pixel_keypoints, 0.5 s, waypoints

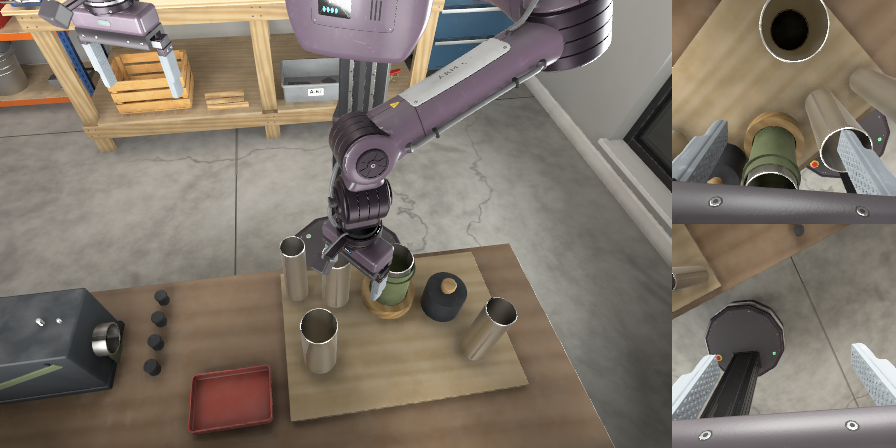R -315 -229 639, -2 62 78, -97 -19 13, 110. L 31 91 700, -2 62 79, -73 -54 41, 92. Base. Camera 860, 2 -62 -78

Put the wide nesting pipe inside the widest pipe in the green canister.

R275173501343296501271281501 L479579474459601478504663476 B500500500
